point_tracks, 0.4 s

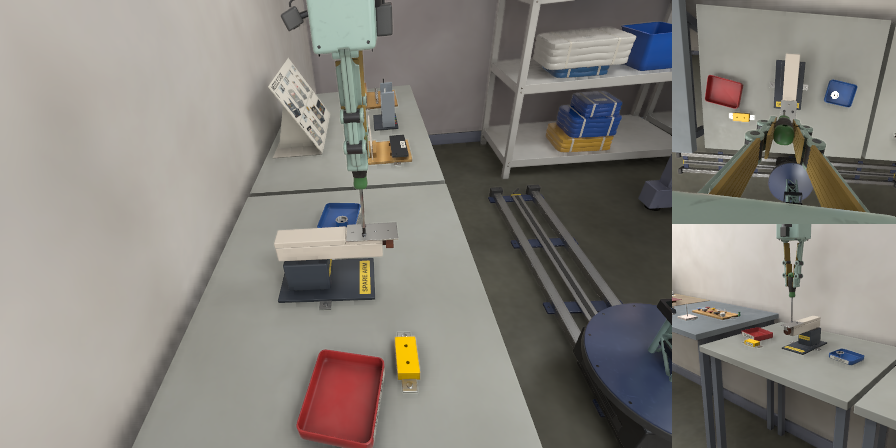R 36 -120 609, 11 81 58, 12 -59 80, 30. Camera 570, -11 -80 -58
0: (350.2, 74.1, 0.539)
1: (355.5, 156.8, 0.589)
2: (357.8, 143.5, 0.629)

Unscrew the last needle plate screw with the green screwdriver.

0: (350.1, 74.0, 0.539)
1: (364.1, 153.7, 0.594)
2: (350.2, 145.8, 0.625)
